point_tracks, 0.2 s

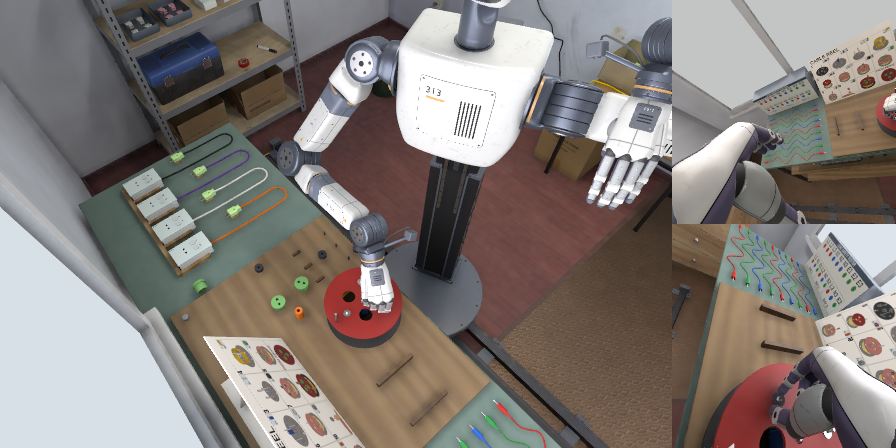R 123 208 1170, 7 58 81, 15 80 -58, 6, tips 15 32 124, 15 62 125, 6 44 69, -9 41 62, -21 39 56. L 462 -87 775, 7 58 81, 46 -74 49, 96, tips 15 12 123, 21 -106 124, 4 -106 125, -13 -107 122, -28 -104 102. Base. Camera 1177, -7 -58 -81
0: (382.7, 280.3, 1.073)
1: (380.9, 297.6, 1.178)
2: (383.0, 306.5, 1.163)
3: (0.015, 0.032, 0.124)
4: (0.015, 0.062, 0.125)
5: (0.006, 0.044, 0.069)
6: (-0.009, 0.041, 0.062)
7: (-0.021, 0.039, 0.056)
10: (633.5, 120.0, 0.678)
11: (605.9, 151.0, 0.804)
12: (595.0, 196.8, 0.746)
13: (0.015, 0.012, 0.123)
14: (0.021, -0.106, 0.124)
15: (0.004, -0.106, 0.125)
16: (-0.013, -0.107, 0.122)
17: (-0.028, -0.104, 0.102)
base: (0.000, 0.000, 0.000)

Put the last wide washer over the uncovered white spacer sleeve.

0: (382.6, 280.3, 1.073)
1: (380.8, 297.3, 1.178)
2: (383.0, 306.8, 1.162)
3: (0.015, 0.030, 0.124)
4: (0.015, 0.064, 0.125)
5: (0.006, 0.044, 0.070)
6: (-0.010, 0.041, 0.062)
10: (633.6, 120.0, 0.678)
11: (606.0, 151.0, 0.804)
12: (595.1, 196.8, 0.747)
